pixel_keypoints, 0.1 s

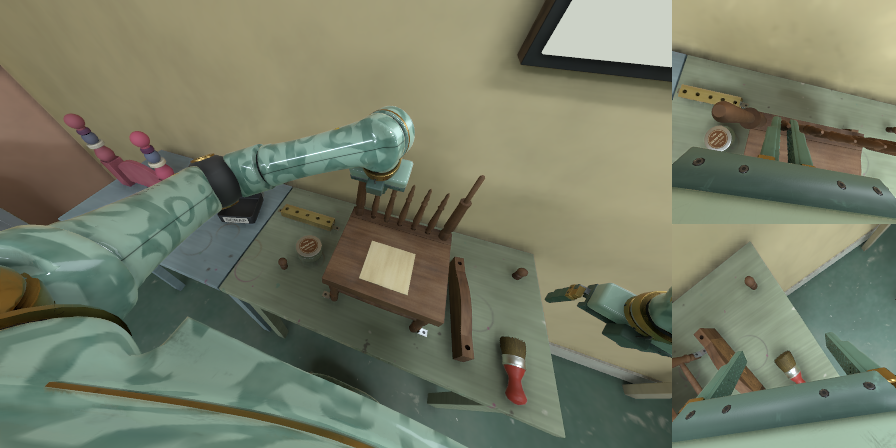R 490 184 436, 23 38 90, 73 54 -41, 110. L 103 -87 532, 17 18 97, 93 29 -22, 11. Base. Head 21 52. Camera 648, 0 -62 -79

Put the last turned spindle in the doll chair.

R812638501 L542416517545449515538446511 B500500500
